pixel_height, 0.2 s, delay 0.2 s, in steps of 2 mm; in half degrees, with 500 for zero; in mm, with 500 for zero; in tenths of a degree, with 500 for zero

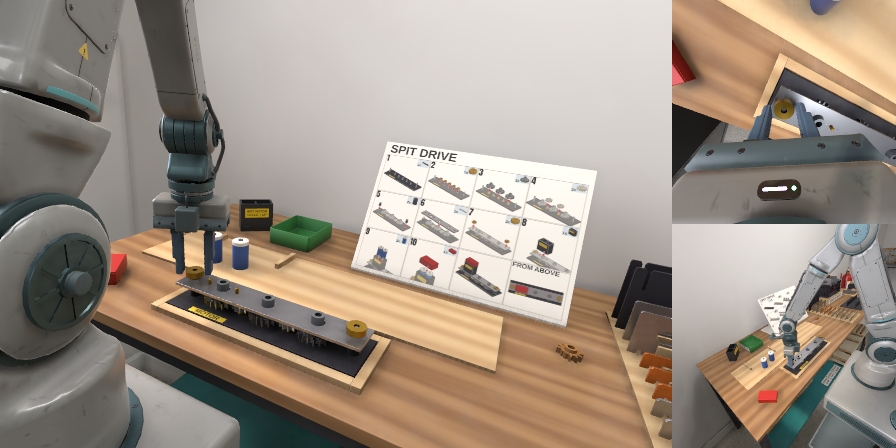R -213 304 614, 0 100 0, 100 0 9, 35. Base. Camera 1220, 3 32 95, 100 -9 0

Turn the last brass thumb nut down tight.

R193265458500398499500 B500500500
